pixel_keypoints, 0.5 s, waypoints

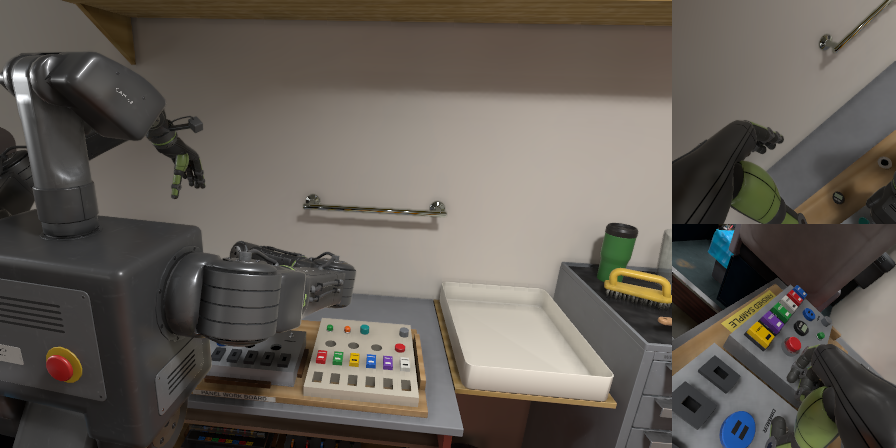R -329 267 1073, -2 95 31, -100 -2 -1, 27, tips 16 17 107, 17 75 108, 6 44 74, -10 40 66, -22 39 59. L -374 -89 1052, -3 95 31, -22 30 -93, 96, tips 15 12 123, 21 -106 124, 4 -106 125, -13 -107 122, -28 -104 102. Base. Camera 681, 3 -95 -31

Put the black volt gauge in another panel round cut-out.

R357566584365627570357620591t501501500i500500500m500500500r500500500l501500500 L349375501339454500364439500 B500500500
